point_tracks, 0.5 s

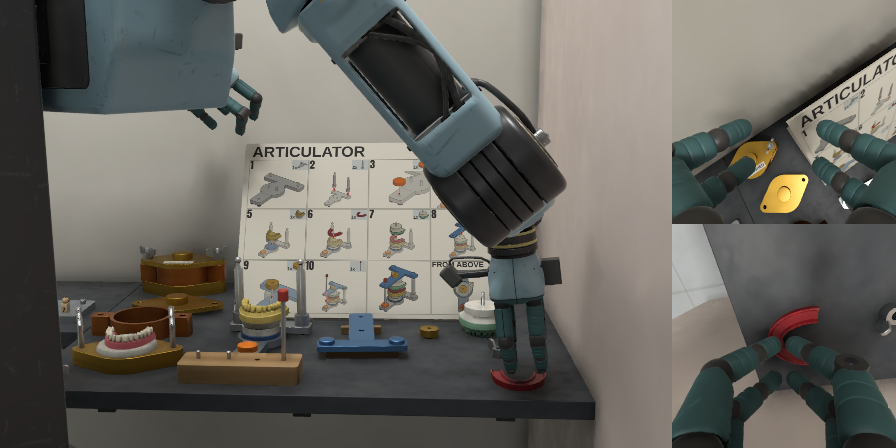R 234 166 1036, 15 98 15, 24 -18 95, 3, tips 18 -10 131, 19 9 131, -19 10 131, -19 -10 131. L -169 -167 1402, 32 67 67, 78 21 -59, 49, tips 18 33 116, 19 -33 116, -19 -32 116, -19 32 116. Base. Camera 398, -1 -98 -19
0: (513.6, 262.9, 1.018)
1: (524.5, 360.4, 1.025)
2: (524.9, 354.1, 1.047)
3: (0.018, -0.010, 0.131)
4: (0.019, 0.009, 0.131)
5: (-0.019, 0.010, 0.131)
6: (-0.019, -0.010, 0.131)
10: (203.2, 66.0, 1.322)
11: (248.8, 126.2, 1.382)
12: (219.5, 120.3, 1.423)
13: (0.018, 0.033, 0.116)
14: (0.019, -0.033, 0.116)
15: (-0.019, -0.032, 0.116)
16: (-0.019, 0.032, 0.116)
base: (0.000, 0.000, 0.000)

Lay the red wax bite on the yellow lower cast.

0: (520.9, 260.3, 1.026)
1: (518.0, 356.9, 1.038)
2: (518.0, 350.6, 1.060)
4: (0.019, 0.010, 0.131)
10: (203.1, 66.1, 1.322)
11: (248.7, 126.2, 1.382)
12: (219.4, 120.3, 1.423)
13: (0.019, 0.032, 0.116)
16: (-0.019, 0.032, 0.117)
